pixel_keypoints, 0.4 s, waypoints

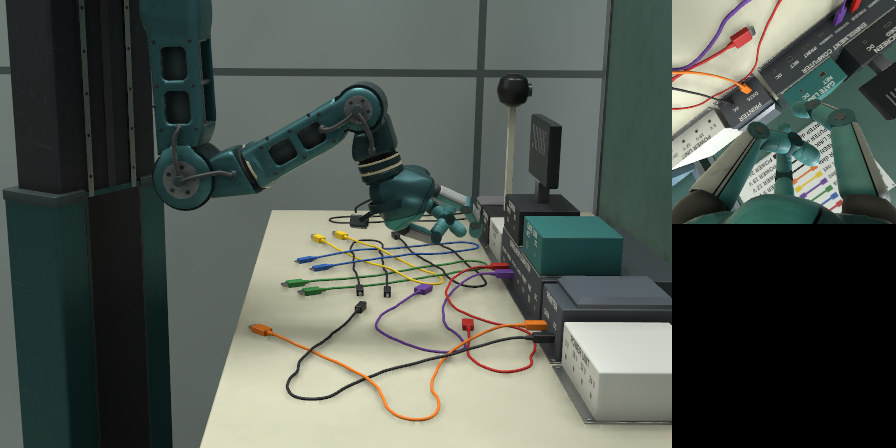R 181 17 1383, 77 49 41, 43 -87 23, 30, tips 0 30 107, 17 10 152, -17 10 152. Base. Camera 480, 1 -97 -23

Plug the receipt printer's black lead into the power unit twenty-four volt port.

R525467525561555541569513549t500500500i500500500m500500500 B500500500
